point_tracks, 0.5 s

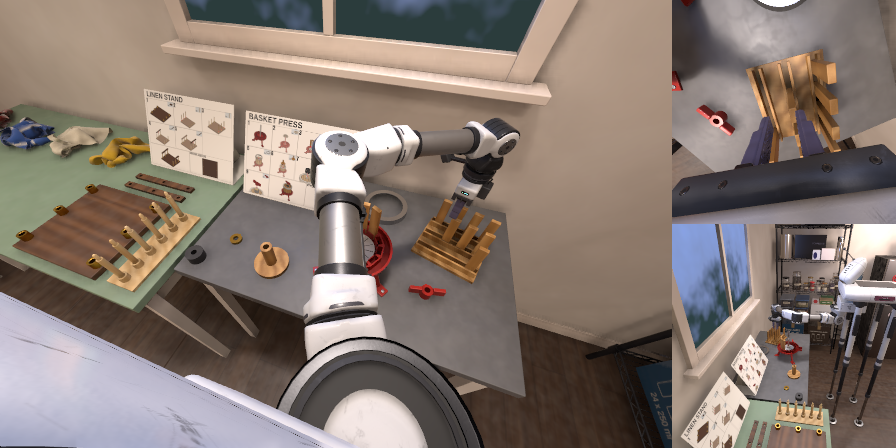R 339 -39 703, 0 64 77, 60 -61 51, 30. Base. Camera 692, 0 -64 -77
0: (474.2, 175.6, 0.611)
1: (452.6, 214.4, 0.690)
2: (458.9, 204.0, 0.716)
base: (0.000, 0.000, 0.000)

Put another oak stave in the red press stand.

0: (477.9, 180.7, 0.626)
1: (456.4, 218.1, 0.706)
2: (462.3, 207.6, 0.731)
